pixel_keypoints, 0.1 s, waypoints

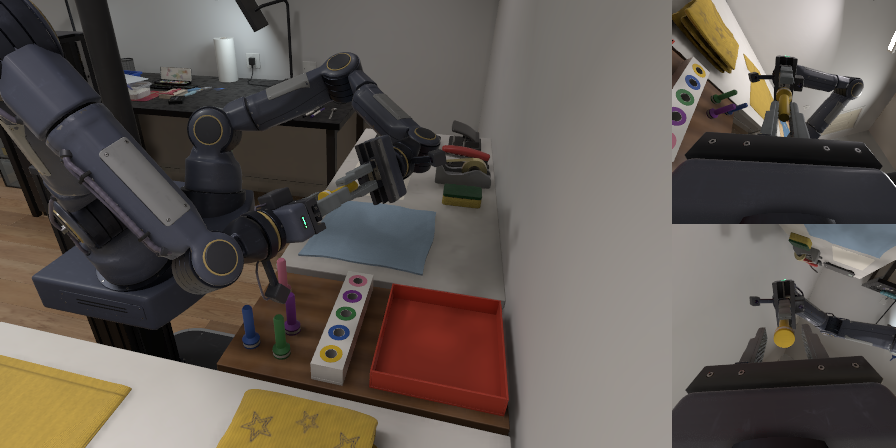R -10 -40 679, 64 -39 66, -69 7 72, 50. L 18 -57 712, -64 39 -66, -32 -92 -22, 15. Base. Camera 529, -1 -86 -51

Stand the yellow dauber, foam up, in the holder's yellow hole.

R435506499499459521486461478 L552412499508437502512454497 B500499499
